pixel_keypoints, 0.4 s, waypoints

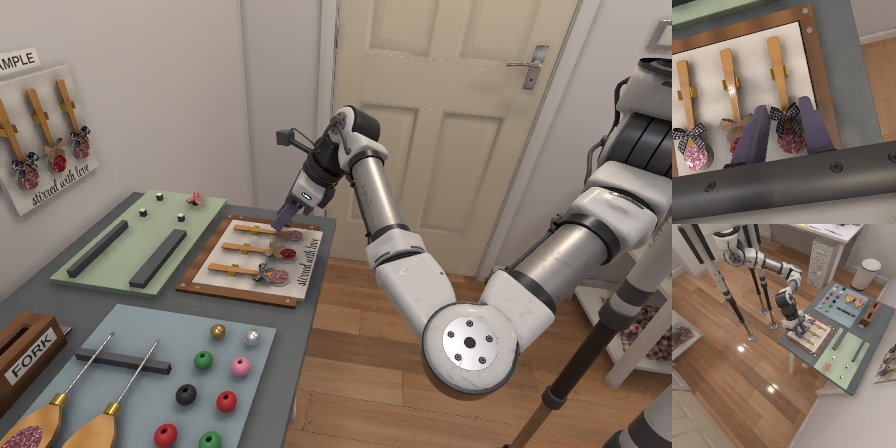R -104 -11 711, -60 61 52, 14 -56 82, 31. Base. Camera 452, 7 -82 -57

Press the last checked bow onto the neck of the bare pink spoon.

R480437513441509516447489509 B500500500
